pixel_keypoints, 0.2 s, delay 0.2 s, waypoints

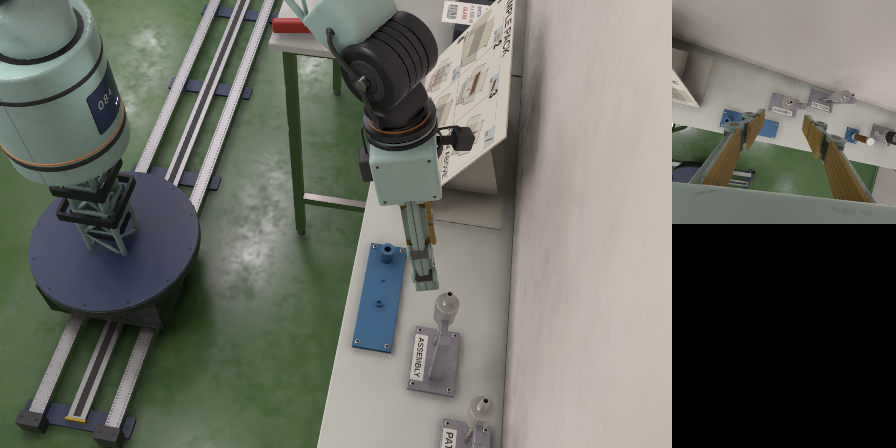R 130 45 1062, 21 69 70, -5 72 -69, 76. Camera 1172, 0 -57 -82

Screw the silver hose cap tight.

R549406499569469493569535489
